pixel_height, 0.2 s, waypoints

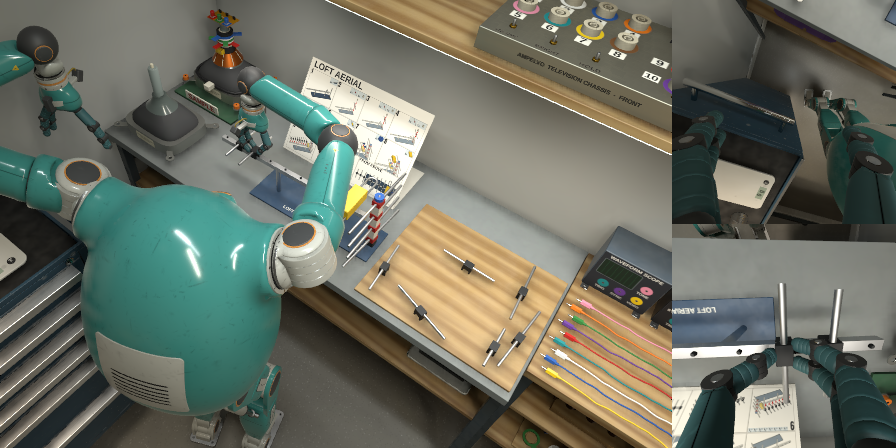R -169 1050 1091, -3 100 2, -84 -3 55, 13, tips 0 -15 145, 12 16 146, -12 15 146. L -547 853 904, 0 100 0, 96 0 -29, 126, tips 0 75 145, 12 -74 147, -12 -74 147. Base. Camera 1186, 5 78 62, 100 -6 0

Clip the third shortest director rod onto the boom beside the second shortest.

R255150125500500500487t500532481i500473486m500473486 L076134333 B500500500
